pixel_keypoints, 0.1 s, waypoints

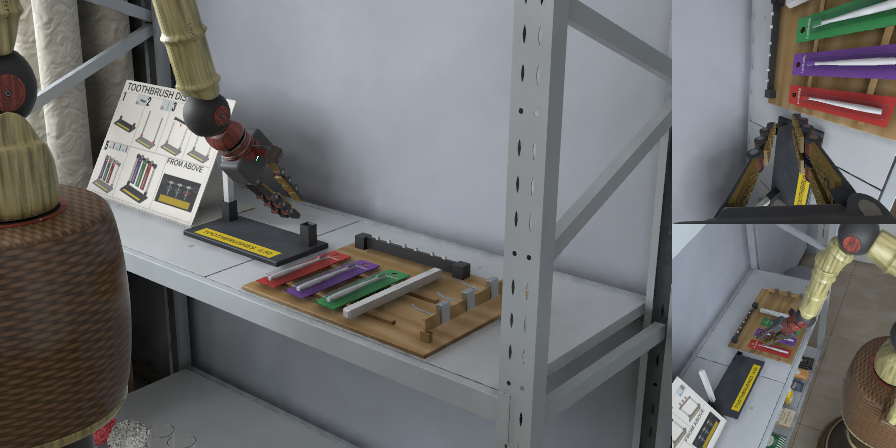R -89 -43 1884, 49 54 69, -38 84 -39, 27. Base. Camera 707, -2 -95 -32

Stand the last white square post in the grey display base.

R437422482472461485468492481 B501501500
